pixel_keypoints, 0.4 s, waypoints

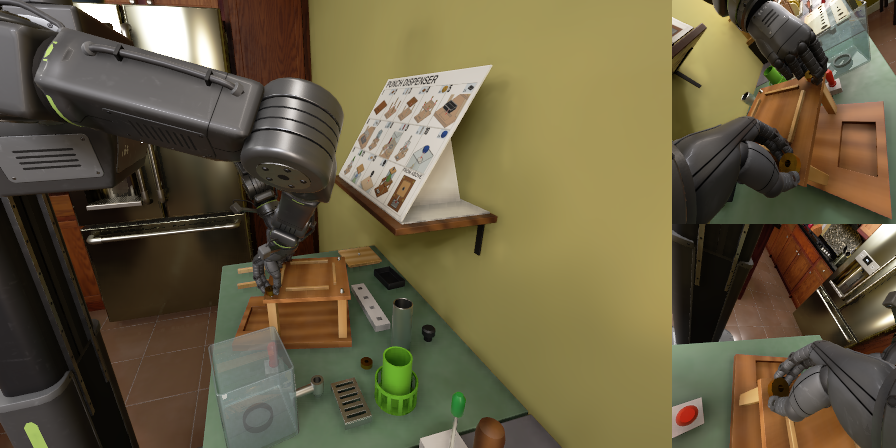R -146 144 733, 10 95 30, -78 -11 62, 19, tips 12 23 104, 21 54 105, 5 55 105, -8 33 50, -18 33 45. L -152 87 881, -5 91 41, -76 -30 57, 19, tips 13 -24 104, 20 -56 105, 5 -55 105, -8 -34 49, -18 -33 44. Base. Camera 549, -2 -93 -36

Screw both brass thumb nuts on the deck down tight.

R428519505434598502434590500t502517495i498492498m499492497r500501499l500501499 L440487498442544500444550503t501484495i499509498m500507498r500499498l500499499 B500500500
